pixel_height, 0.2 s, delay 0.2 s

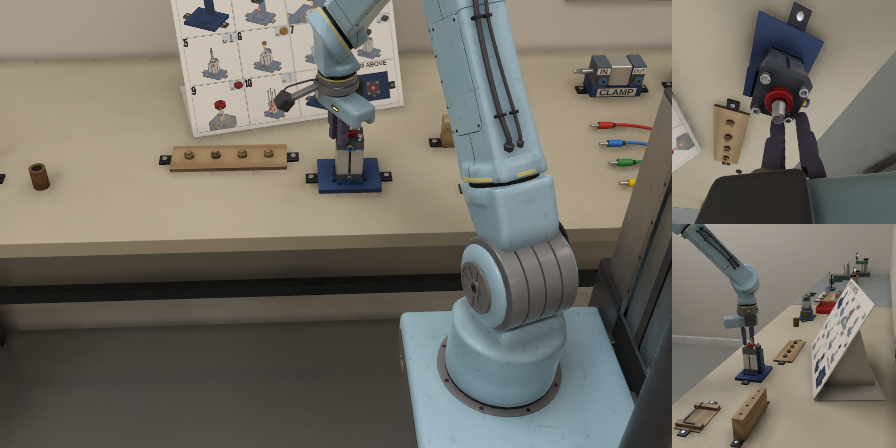R 7 791 1146, 0 100 0, 59 0 -81, 12. Camera 901, 1 66 75, 100 -1 0

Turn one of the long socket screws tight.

R337133109500419500488
